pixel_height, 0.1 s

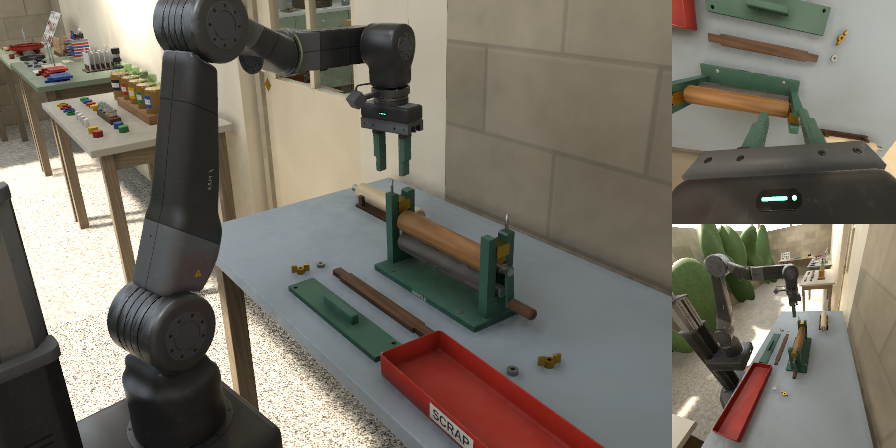R 85 385 1155, 0 100 0, -73 0 68, 44. Base. Camera 619, -2 40 92, 100 6 0

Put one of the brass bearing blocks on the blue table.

R397170212500525500500
